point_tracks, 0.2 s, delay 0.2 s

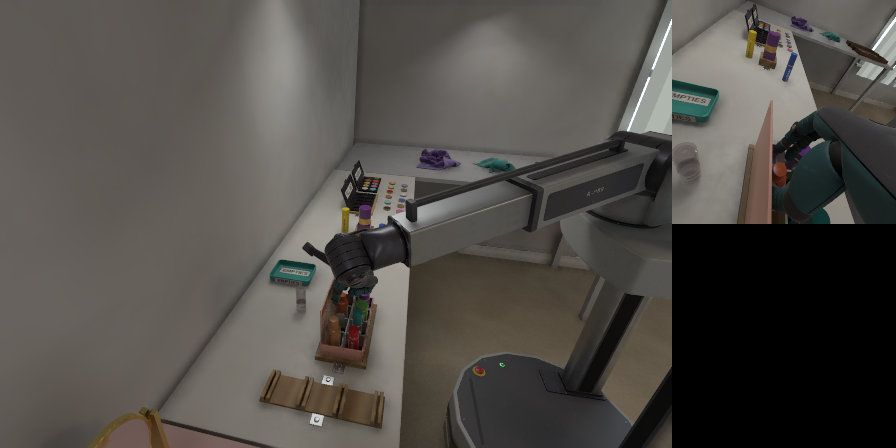R 17 164 823, -27 76 59, 56 -37 74, 36, tips 15 22 122, 24 73 123, 6 73 123, -9 32 78, -19 32 70. Base. Camera 1391, 2 -89 -46
0: (358.0, 256.9, 0.752)
1: (335.3, 299.1, 0.802)
2: (348.5, 286.8, 0.843)
3: (0.015, 0.022, 0.122)
4: (0.024, 0.073, 0.123)
5: (0.006, 0.073, 0.123)
6: (-0.009, 0.032, 0.078)
7: (-0.019, 0.032, 0.070)
base: (0.000, 0.000, 0.000)

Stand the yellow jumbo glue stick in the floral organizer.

0: (366.9, 229.9, 0.795)
1: (346.1, 274.3, 0.837)
2: (357.2, 261.9, 0.885)
3: (0.015, 0.019, 0.122)
4: (0.024, 0.076, 0.123)
5: (0.006, 0.076, 0.123)
6: (-0.009, 0.031, 0.077)
7: (-0.018, 0.032, 0.070)
